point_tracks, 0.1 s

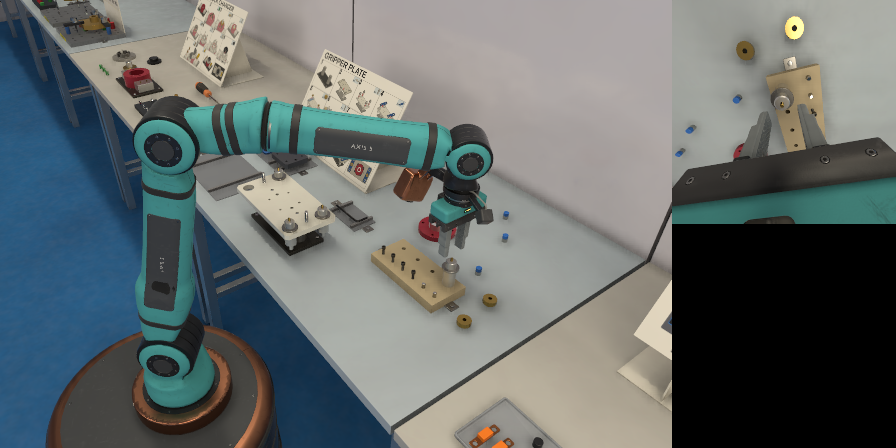R 242 47 1148, 0 80 60, -82 34 -46, 36. Base. Camera 1700, -1 -80 -59
0: (458.6, 197.6, 1.076)
1: (460.6, 240.5, 1.160)
2: (441.0, 250.1, 1.135)
base: (0.000, 0.000, 0.000)

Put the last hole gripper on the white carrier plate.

0: (460.0, 199.6, 1.076)
1: (462.1, 242.5, 1.160)
2: (442.6, 252.2, 1.134)
